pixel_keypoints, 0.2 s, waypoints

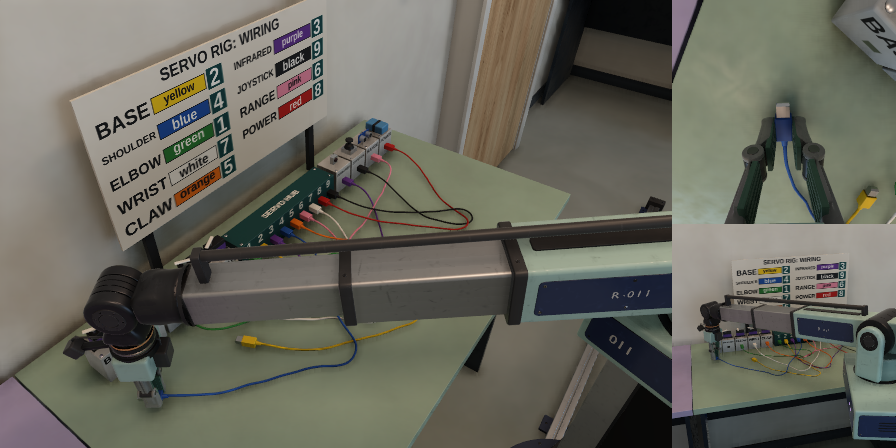R -295 274 867, -1 76 65, -3 -65 76, 15. Base. Camera 1608, 1 -76 -65

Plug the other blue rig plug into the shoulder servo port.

R301653493316731500321714487 B500500500
